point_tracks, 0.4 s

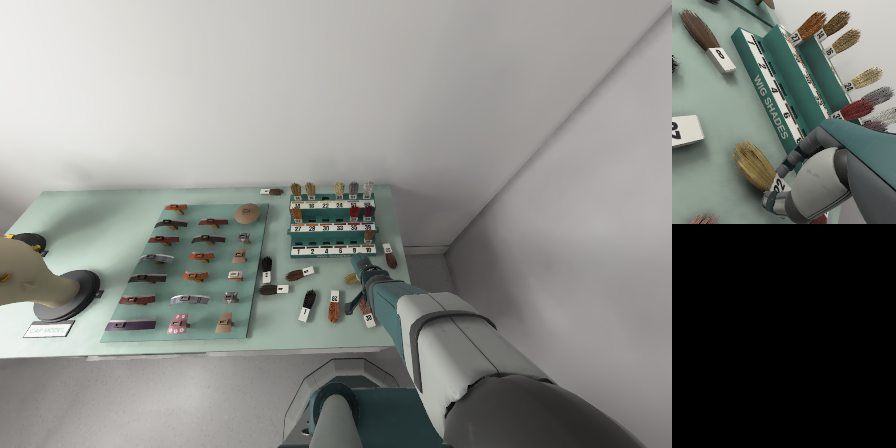R 86 157 707, 20 46 86, -34 -79 50, 9, tips 15 30 124, 16 64 125, 6 44 71. Base. Head 89 57. Camera 706, 0 -54 -84
0: (357.9, 260.7, 0.603)
1: (364.1, 276.9, 0.700)
2: (360.4, 268.5, 0.714)
3: (0.015, 0.030, 0.124)
4: (0.016, 0.064, 0.125)
5: (0.006, 0.044, 0.071)
base: (0.000, 0.000, 0.000)
head: (1.556, 1.001)

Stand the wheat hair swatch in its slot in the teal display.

0: (379.3, 252.4, 0.583)
1: (378.8, 268.8, 0.684)
2: (377.2, 262.5, 0.694)
3: (0.015, 0.034, 0.123)
4: (0.016, 0.060, 0.124)
5: (0.006, 0.044, 0.067)
head: (1.554, 1.000)
